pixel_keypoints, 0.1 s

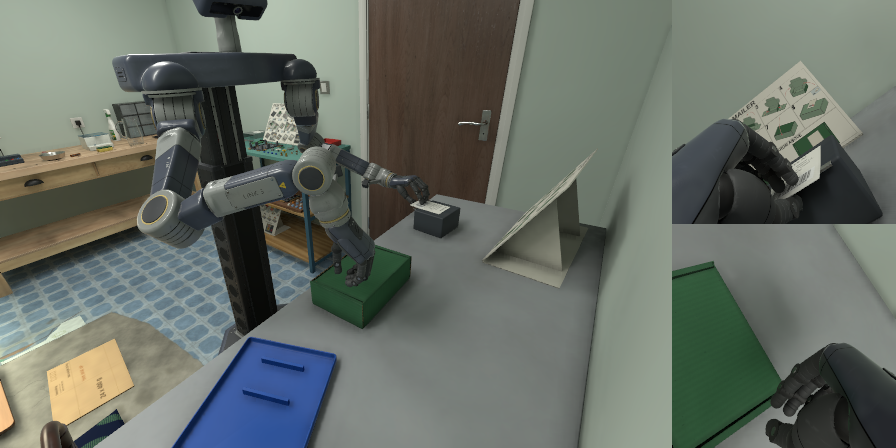R 19 99 663, -27 78 57, 95 33 0, 10, tips 15 35 124, 21 59 125, 4 60 125, -13 60 122, -27 62 109. L 300 -78 1129, 53 83 -17, -44 45 78, 9, tips 15 -35 125, 21 -58 126, 4 -59 126, -12 -60 121, -27 -60 110. Base. Camera 1305, -5 -90 -44

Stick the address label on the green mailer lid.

R526503500500563500515572500t500500500i500500500m500500500r500500500 L563427500580468497583464504t500497499i500504498m500501500r500506500l500506500 B500500500
